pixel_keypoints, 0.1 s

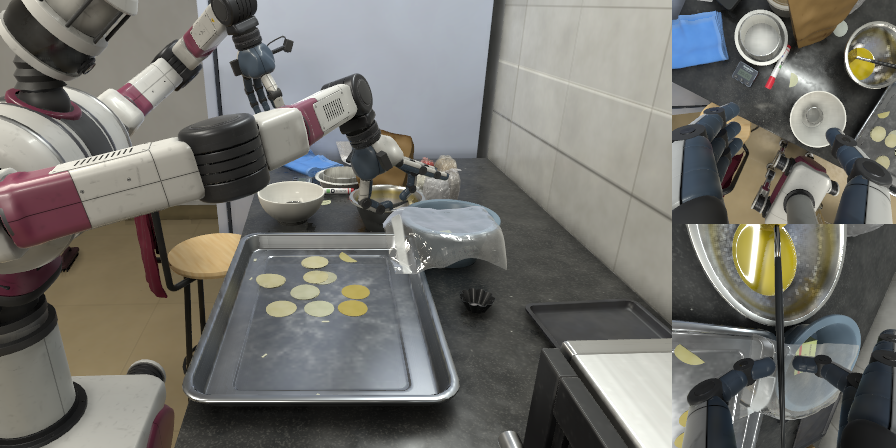R 120 -39 1007, 44 77 47, 84 -54 10, 17, tips 0 -18 128, 23 101 131, 0 17 131, -23 101 131. L -141 -259 1173, 29 82 50, 44 35 -83, 99, tips 0 59 145, 23 -58 147, 0 -58 146, -23 -58 147. Camera 460, 0 -92 -40

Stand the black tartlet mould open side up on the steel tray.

R536382494552467494570450495t500498500i500501499m500501500r500502498 L418251500447335497428322502t500500500i500500500m500501500r500500500
